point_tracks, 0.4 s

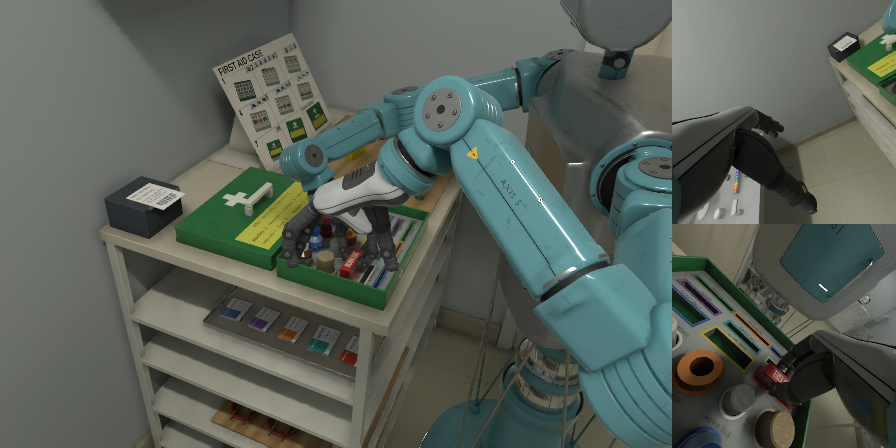R 35 64 1044, -5 83 55, 93 24 -28, 15, tips 15 33 125, 22 64 126, 3 63 125. L 9 41 642, -4 83 55, 99 10 -7, 96, tips 15 12 123, 21 -106 124, 4 -106 125. Base. Camera 680, 4 -83 -55
0: (356.9, 203.7, 0.978)
1: (344.2, 253.3, 1.049)
2: (361.0, 257.9, 1.039)
3: (0.015, 0.033, 0.125)
4: (0.022, 0.064, 0.126)
5: (0.003, 0.063, 0.125)
10: (347.7, 168.3, 0.576)
11: (390.1, 261.4, 0.638)
12: (294.9, 251.7, 0.646)
13: (0.015, 0.012, 0.123)
14: (0.021, -0.106, 0.124)
15: (0.004, -0.106, 0.125)
base: (0.000, 0.000, 0.000)

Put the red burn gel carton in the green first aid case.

0: (356.8, 205.7, 0.980)
1: (343.2, 254.8, 1.052)
2: (361.7, 260.0, 1.041)
3: (0.015, 0.030, 0.126)
4: (0.022, 0.066, 0.126)
5: (0.003, 0.065, 0.125)
10: (347.5, 168.4, 0.576)
11: (389.9, 261.5, 0.638)
12: (294.7, 251.7, 0.646)
